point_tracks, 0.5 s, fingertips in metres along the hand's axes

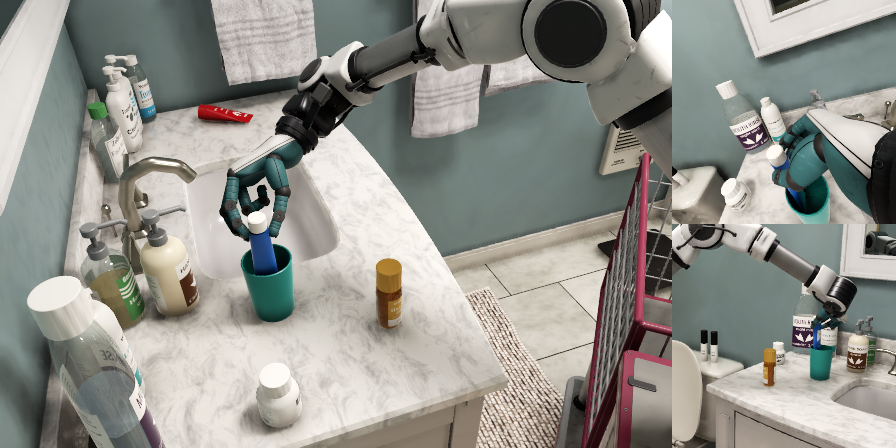R -106 7 743, 9 97 -22, -100 9 -2, 22, tips 14 27 124, 24 64 125, 6 64 125, -10 43 56. Camera 617, -6 -80 -60
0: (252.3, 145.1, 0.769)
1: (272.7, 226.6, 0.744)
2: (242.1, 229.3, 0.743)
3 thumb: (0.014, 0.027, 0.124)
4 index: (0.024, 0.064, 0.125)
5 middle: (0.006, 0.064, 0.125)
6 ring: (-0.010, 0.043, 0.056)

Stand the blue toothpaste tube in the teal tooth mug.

0: (254.4, 160.2, 0.781)
1: (269.2, 241.5, 0.755)
2: (250.1, 243.2, 0.755)
3 thumb: (0.015, 0.036, 0.122)
4 index: (0.023, 0.061, 0.124)
5 middle: (0.006, 0.059, 0.123)
6 ring: (-0.010, 0.042, 0.056)
